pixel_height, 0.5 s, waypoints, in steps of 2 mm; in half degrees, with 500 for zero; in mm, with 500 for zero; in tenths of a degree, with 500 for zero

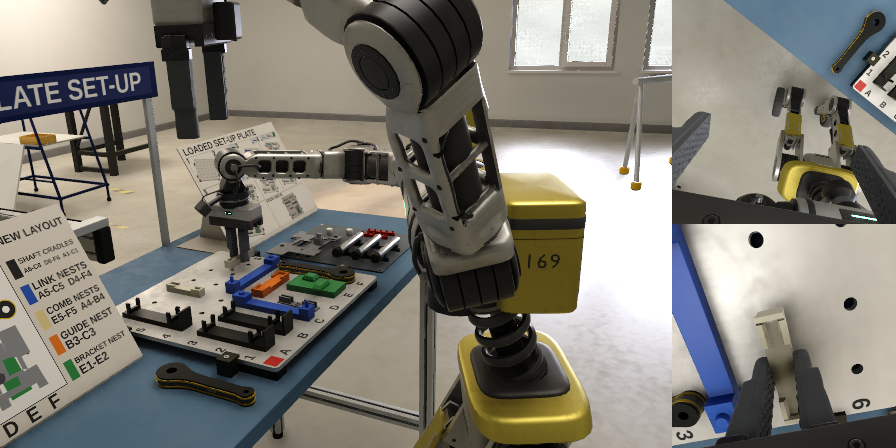R -234 484 1269, 0 100 1, -89 0 45, 17. L -143 90 649, 0 100 0, 6 0 100, 110. Base. Camera 1403, -1 31 95, 100 4 0

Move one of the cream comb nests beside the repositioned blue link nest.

R239257456500500500492 L204117656 B500500500
